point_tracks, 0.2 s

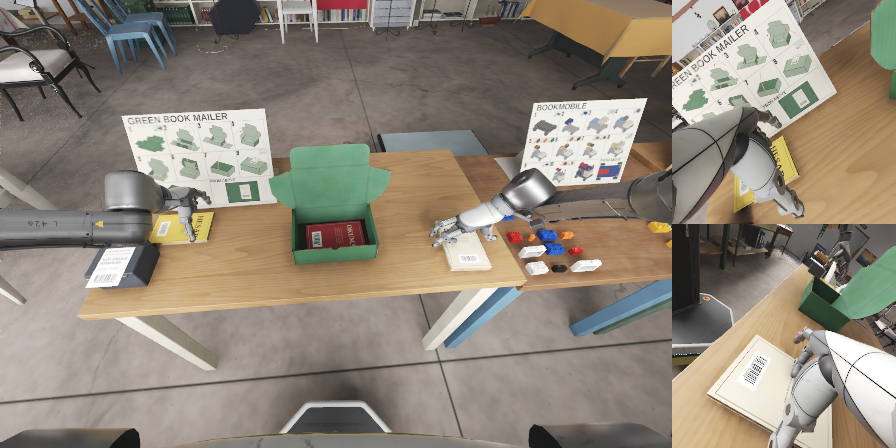R 384 63 810, 4 67 74, -100 5 1, 104, tips 6 -39 115, 25 143 112, 5 76 119, -11 143 108. L -379 -7 747, 6 66 74, 9 74 -67, 73, tips 9 5 134, 27 -125 127, 6 -44 69, -12 -125 124. Base. Head 0 50. Camera 679, 0 -64 -77
0: (476.3, 216.4, 0.722)
1: (483.1, 243.0, 0.810)
2: (441.8, 244.9, 0.811)
3: (0.006, -0.039, 0.115)
4: (0.025, 0.143, 0.112)
5: (0.005, 0.076, 0.119)
6: (-0.011, 0.143, 0.108)
10: (177.0, 187.5, 0.658)
11: (194.2, 233.4, 0.716)
12: (202.5, 208.7, 0.778)
13: (0.009, 0.005, 0.134)
14: (0.027, -0.125, 0.127)
15: (0.006, -0.044, 0.069)
16: (-0.012, -0.125, 0.124)
base: (0.000, 0.000, 0.000)
head: (-0.008, 0.878)

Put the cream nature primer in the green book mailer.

0: (476.3, 216.9, 0.723)
1: (483.3, 243.5, 0.811)
2: (442.0, 245.4, 0.812)
3: (0.005, -0.040, 0.115)
4: (0.025, 0.142, 0.112)
5: (0.005, 0.073, 0.118)
10: (166.1, 183.0, 0.671)
11: (183.8, 228.3, 0.729)
12: (192.7, 204.3, 0.791)
13: (0.009, 0.006, 0.134)
15: (0.006, -0.043, 0.068)
head: (-0.010, 0.877)
